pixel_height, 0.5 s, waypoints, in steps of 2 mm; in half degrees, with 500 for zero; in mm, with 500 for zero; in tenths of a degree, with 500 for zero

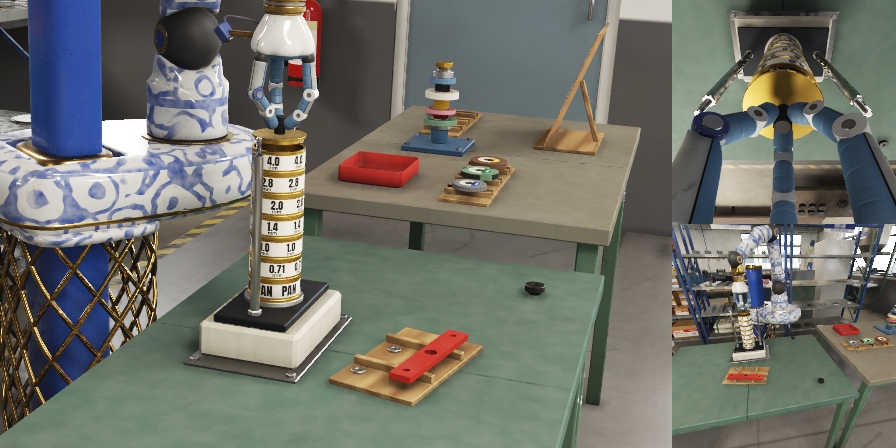R -67 302 1578, -1 100 1, 73 0 68, 10, tips 0 -14 146, 11 6 146, -12 6 146. Base. Camera 1384, 1 28 96, 100 -4 0

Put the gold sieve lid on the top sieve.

R278127534500500500490t500512494i485491490m516490490 B500500500
